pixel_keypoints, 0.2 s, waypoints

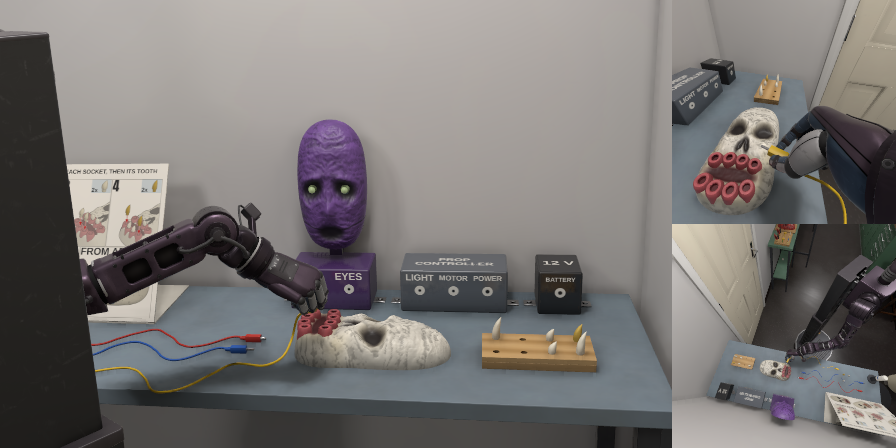R -34 123 1285, 27 66 70, 90 8 -42, 2, tips 14 28 104, 13 48 105, 6 37 55, -8 35 49, -18 34 45. Base. Camera 1390, -5 -96 -28

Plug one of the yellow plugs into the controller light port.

R462538499477610500488611502t501509497i501492497m500501498r500501499l500501498 B500500500
